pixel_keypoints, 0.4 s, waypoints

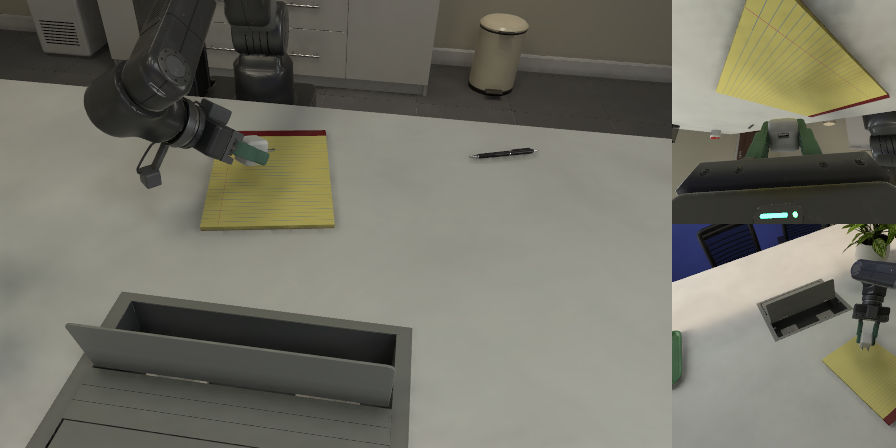R -133 -113 836, 58 18 79, -69 -41 60, 35. Camera 1290, 3 -77 -64

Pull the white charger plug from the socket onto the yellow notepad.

R364389589430405582423397556
